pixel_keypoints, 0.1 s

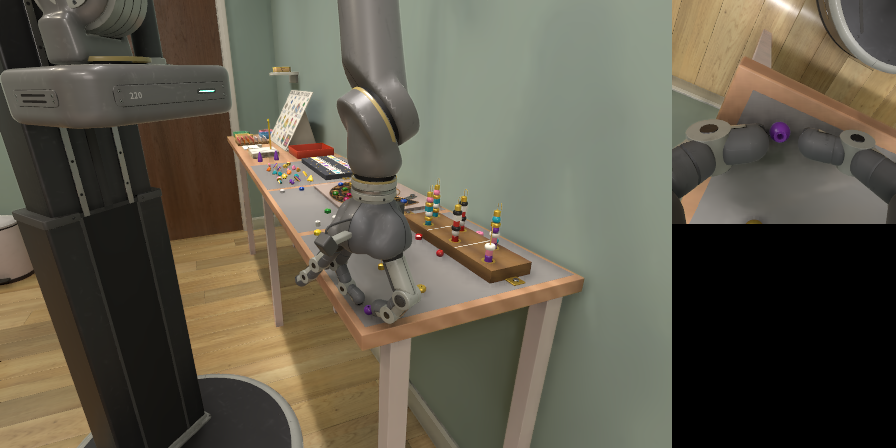R 48 124 576, -1 92 40, -70 -29 65, 19, tips 0 -22 158, 30 119 162, 0 20 160, -30 125 157. Base. Camera 1138, -3 -93 -36

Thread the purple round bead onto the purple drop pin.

R534517502538630506523617498t500502500i500506494m500495500r500500500 B500500500
